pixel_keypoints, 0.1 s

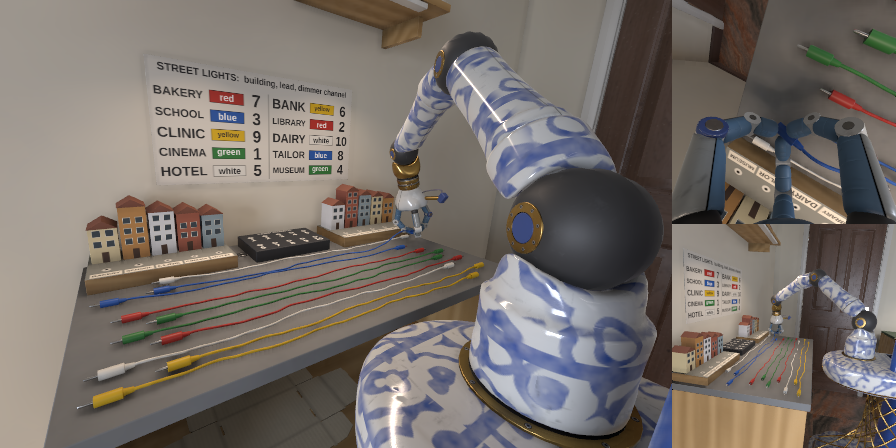R 236 30 917, 22 89 39, -86 37 -36, 11, tips 0 -16 132, 11 5 131, -11 5 131. Base. Camera 279, 4 -97 -25

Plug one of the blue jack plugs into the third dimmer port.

R571455494579509492574512496t500513491i482491484m519491483
